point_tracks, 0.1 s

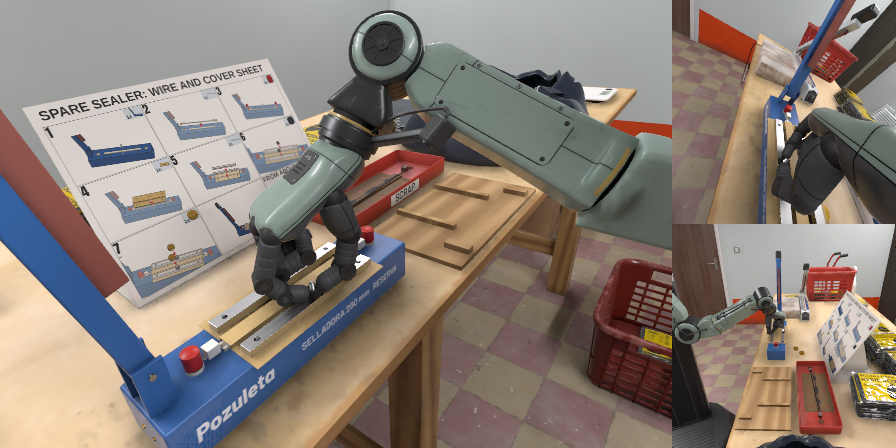R -26 79 452, 11 90 42, -91 26 -32, 2, tips 22 41 128, 25 70 130, 8 54 76, -13 52 67. Base. Camera 352, -9 -87 -48
0: (295.1, 193.1, 0.402)
1: (320.5, 291.1, 0.456)
2: (302.1, 297.4, 0.449)
3: (0.022, 0.041, 0.128)
4: (0.025, 0.070, 0.130)
5: (0.008, 0.054, 0.076)
6: (-0.013, 0.052, 0.067)
base: (0.000, 0.000, 0.000)

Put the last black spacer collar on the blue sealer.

0: (295.4, 193.0, 0.402)
1: (320.0, 291.4, 0.456)
2: (303.2, 297.1, 0.449)
3: (0.022, 0.043, 0.128)
4: (0.025, 0.067, 0.129)
